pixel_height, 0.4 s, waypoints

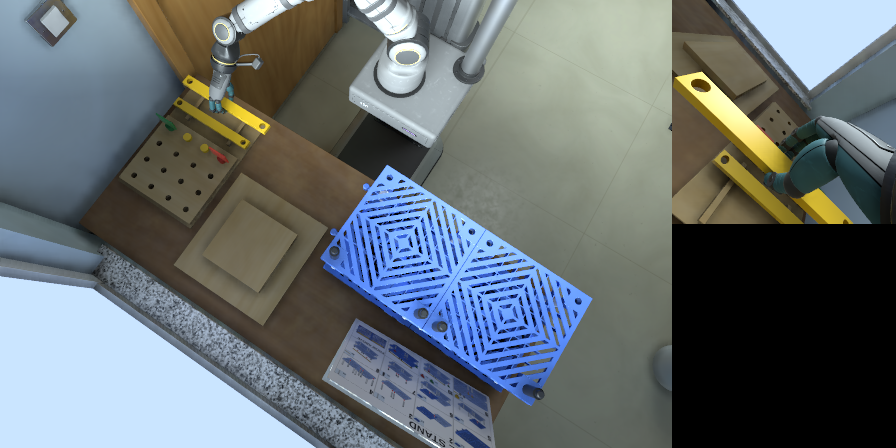R -305 1078 580, -1 100 0, -55 0 -83, 23, tips 12 21 104, 17 57 105, 4 58 105. Base. Camera 1264, 0 98 22, 100 1 0

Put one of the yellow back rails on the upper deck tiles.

R241117256500500500485t502522493i500486496m500492498
